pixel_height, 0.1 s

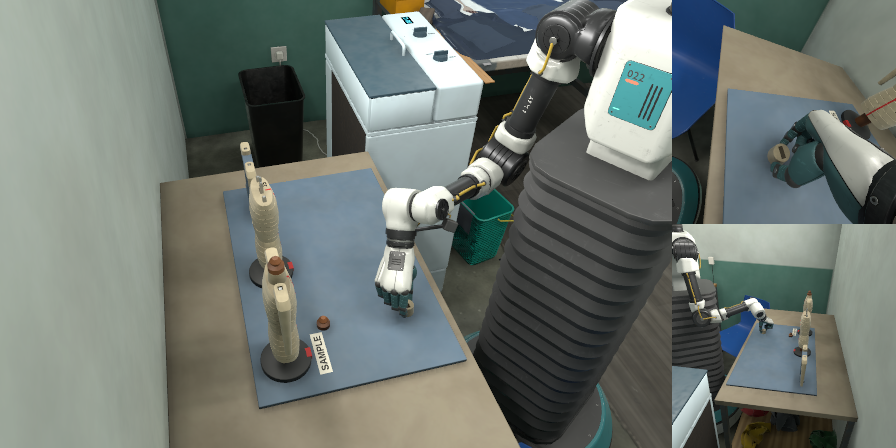R 153 949 763, 17 98 -5, -32 0 -95, 15, tips 15 25 124, 15 67 126, 6 43 74, -10 40 66, -22 39 59. Base. Camera 979, 0 68 73, 100 0 0

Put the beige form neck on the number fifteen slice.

R405302036500500500485t501514497i502487496m500500497r500500497l501501497 B500500500
